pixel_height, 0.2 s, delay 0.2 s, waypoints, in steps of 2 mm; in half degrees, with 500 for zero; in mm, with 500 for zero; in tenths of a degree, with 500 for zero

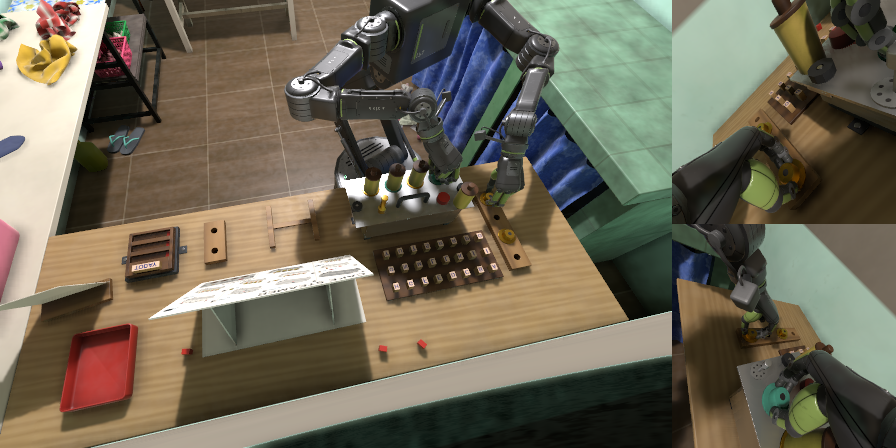R 299 718 543, 0 100 -1, 77 0 -63, 24, tips 15 26 124, 24 64 126, 7 65 125, -10 42 56, -22 41 51. L 483 808 529, 0 100 0, 4 0 100, 23, tips 15 -27 124, 23 -65 125, 6 -65 125, -10 -43 56, -22 -42 51. Base. Camera 1645, 1 88 47, 100 -1 0

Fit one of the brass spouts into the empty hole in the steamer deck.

R441168476500500500485t501514497i499493498m500494497r500501499l500501499 L493191430500500500486t502480494i498512496m499511496r500499500l500500500
